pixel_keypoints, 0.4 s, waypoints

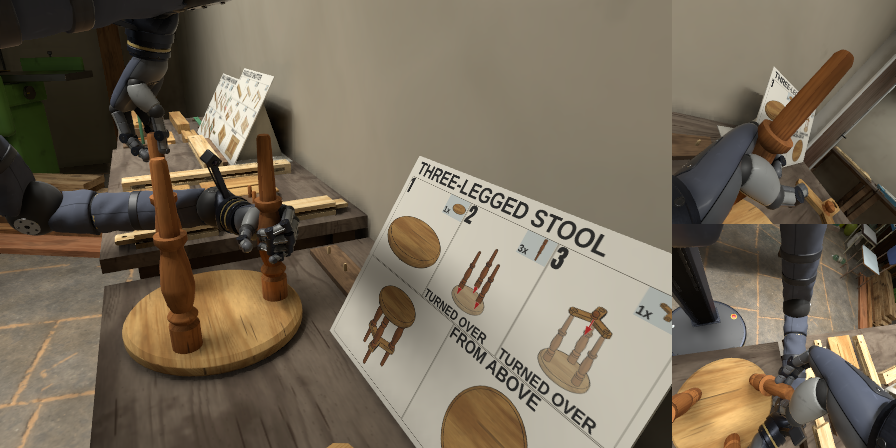R -279 -115 740, 35 91 20, -85 23 47, 18, tips 14 31 124, 24 61 125, 6 66 125, -10 42 56, -22 42 51. L -91 31 702, 13 49 -86, -98 19 -4, 5, tips 24 -10 124, 18 -30 83, 6 -31 76, -8 -25 78, -20 -38 104. Base. Camera 437, -2 -93 -37

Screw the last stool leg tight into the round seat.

R314272535320386500323390505t505524491i498489496m499486494r499501499l500500500 L437478503431535503445531502t499499500i500500500m500499495r499500494l501502499 B500500500
